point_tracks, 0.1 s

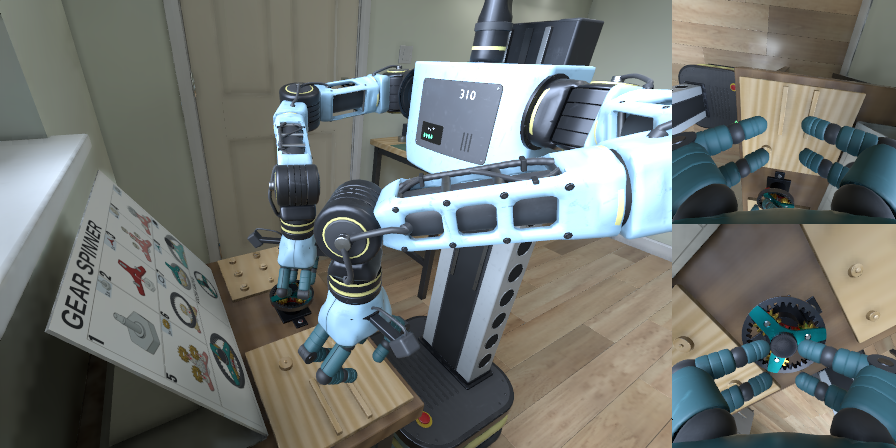R -69 133 619, -3 89 46, 10 -45 89, 23, tips 19 -20 110, 19 20 109, -19 19 109, -19 -19 109. L 27 188 430, 4 87 50, -82 32 -48, 29, tips 19 23 109, 19 -22 109, -19 -22 109, -19 23 109. Base. Camera 449, 3 -89 -46
0: (297.7, 237.9, 0.564)
1: (297.0, 299.1, 0.600)
2: (301.5, 284.7, 0.638)
3: (0.019, -0.020, 0.110)
4: (0.019, 0.020, 0.109)
5: (-0.019, 0.019, 0.109)
6: (-0.019, -0.019, 0.109)
10: (354.2, 295.4, 0.370)
11: (340.7, 372.4, 0.418)
12: (369.2, 353.1, 0.441)
13: (0.019, 0.023, 0.109)
14: (0.019, -0.022, 0.109)
15: (-0.019, -0.022, 0.109)
16: (-0.019, 0.023, 0.109)
base: (0.000, 0.000, 0.000)

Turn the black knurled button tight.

0: (297.7, 237.9, 0.564)
1: (297.4, 297.9, 0.603)
2: (301.2, 285.8, 0.635)
3: (0.019, -0.015, 0.109)
4: (0.019, 0.015, 0.109)
5: (-0.019, 0.014, 0.109)
6: (-0.019, -0.014, 0.109)
10: (354.1, 295.2, 0.370)
11: (340.7, 372.3, 0.418)
12: (369.1, 353.1, 0.441)
15: (-0.019, -0.022, 0.108)
